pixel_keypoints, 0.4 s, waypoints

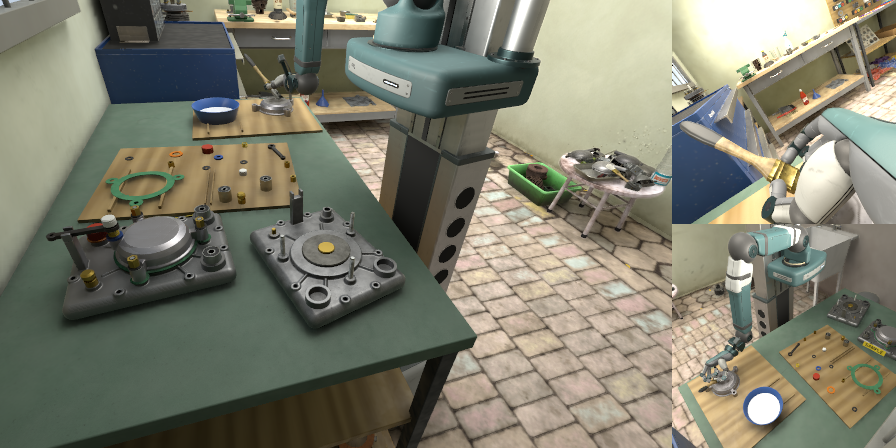R -242 -495 1276, -90 6 44, 35 -52 78, 11, tips 16 27 108, 18 63 109, 6 45 62. Base. Camera 1251, 6 -81 -59

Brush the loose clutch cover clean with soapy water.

R450279501420292502423291495t499510495i503484491m500500500 B500500500
